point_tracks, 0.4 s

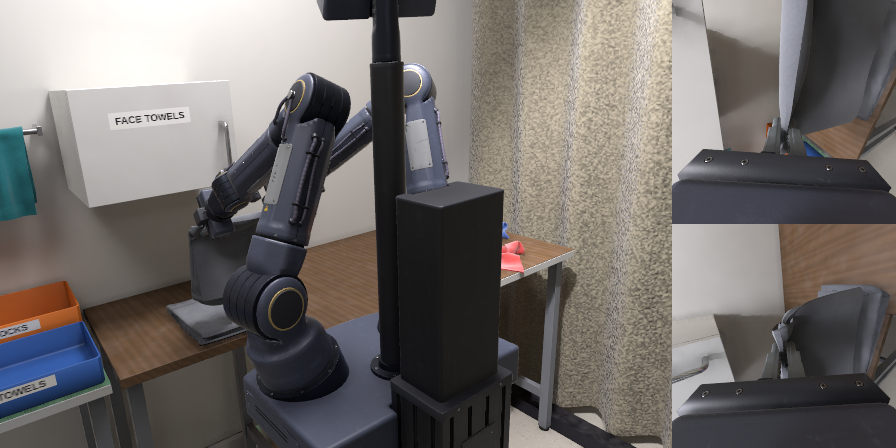R -181 -28 1369, -46 36 81, 37 91 -20, 8. L -324 11 1269, -47 36 81, 37 91 -19, 8. Base. Camera 665, -6 -96 -28
0: (284.1, 194.0, 1.271)
1: (265.0, 207.5, 1.371)
2: (268.6, 217.1, 1.366)
10: (217.3, 208.9, 1.172)
11: (205.3, 232.6, 1.266)
12: (201.7, 222.3, 1.272)
base: (0.000, 0.000, 0.000)

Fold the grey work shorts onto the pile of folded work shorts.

0: (277.3, 205.4, 1.316)
1: (257.0, 210.1, 1.416)
2: (259.5, 218.8, 1.415)
10: (212.0, 220.3, 1.216)
11: (197.7, 233.7, 1.315)
12: (195.0, 224.2, 1.316)
